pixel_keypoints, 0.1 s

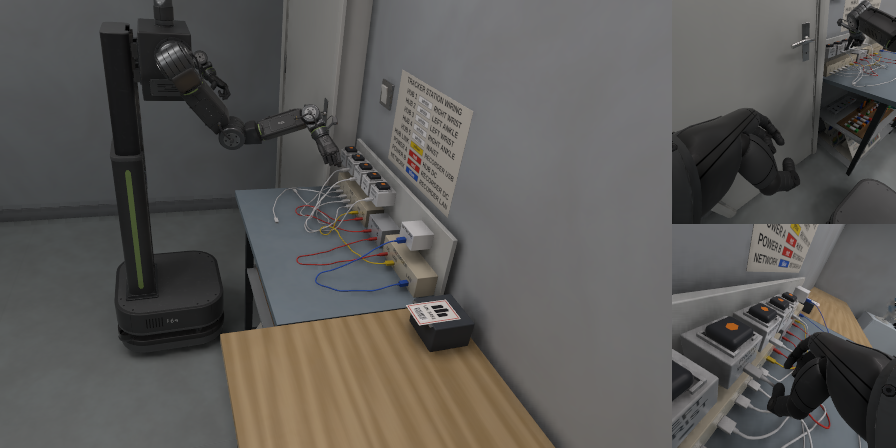R 4 -208 1777, 25 82 51, 36 41 -84, 13, tips 14 22 91, 14 57 92, 6 37 62, -8 34 55, -17 33 50. L -518 -549 2194, -5 100 -4, -99 -6 -10, 11, tips 14 -23 90, 14 -56 91, 5 -36 62, -9 -34 56, -18 -33 50. Base. Camera 843, 10 -86 -49

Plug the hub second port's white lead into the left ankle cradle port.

R479365479483406488491412487t500500500i500500500m500500500r500500500l500500500 L385275500381314500385315500t500500500i500500500m500500500r500500500l501500500
